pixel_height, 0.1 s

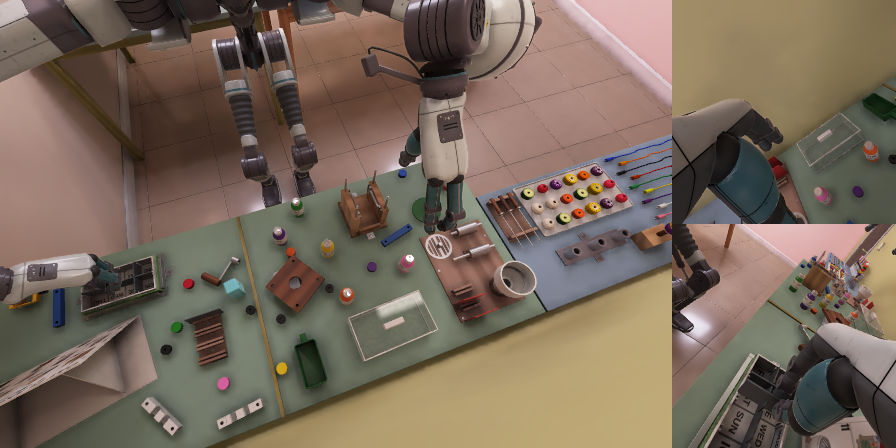R -533 687 171, 0 100 0, 94 0 33, 0, tips 22 49 153, 31 66 155, 6 67 154. L 153 467 285, 0 100 0, -27 0 96, 119, tips 22 14 152, 30 -130 154, 6 -130 154. Base. Camera 767, 0 91 42, 100 0 0

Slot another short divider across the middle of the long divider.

R106284072499499496501t502516494i499489495m500494497 L419190300
